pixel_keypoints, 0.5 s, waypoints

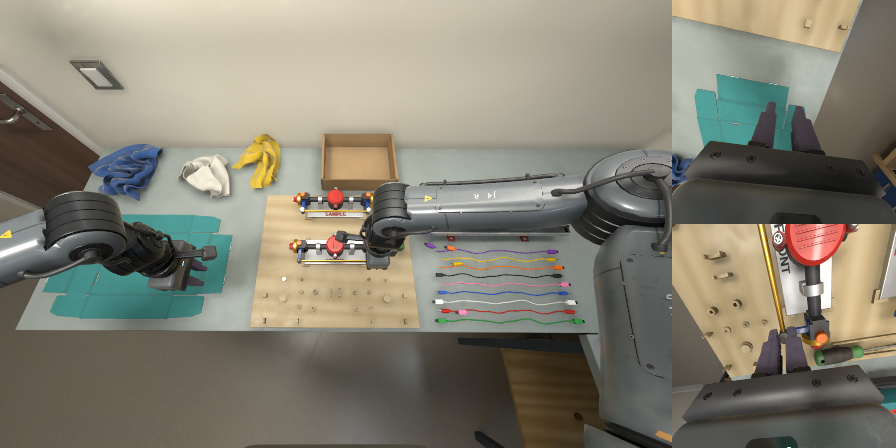R 99 99 688, 0 41 91, 1 -91 41, 12. L -332 124 593, 0 40 92, -1 92 -40, 25. Base. Head 0 66. Camera 764, 0 -41 -91

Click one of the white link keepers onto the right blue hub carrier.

R541531503534564499534540507 L331556501 B500500500
